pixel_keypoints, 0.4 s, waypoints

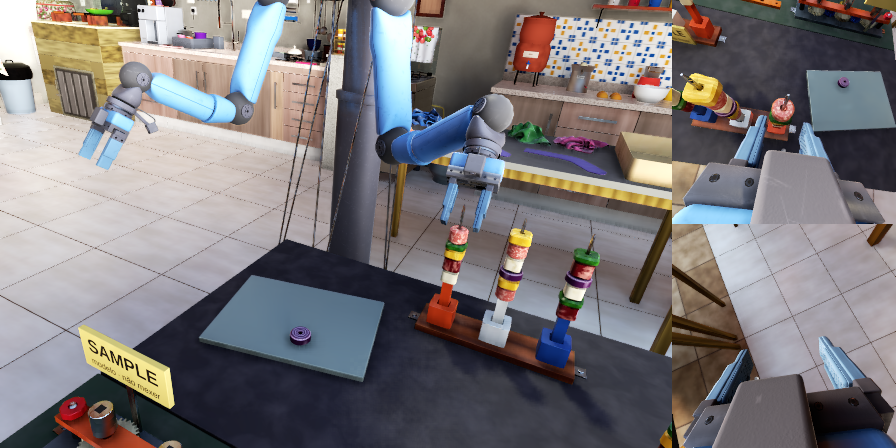R -592 -162 1054, -43 90 -5, -75 -33 58, 94. L 229 -6 789, -33 92 -19, -89 -24 38, 48. Base. Camera 536, 6 -90 -43

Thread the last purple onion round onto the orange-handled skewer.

R282336500 L610387509574466509609479508
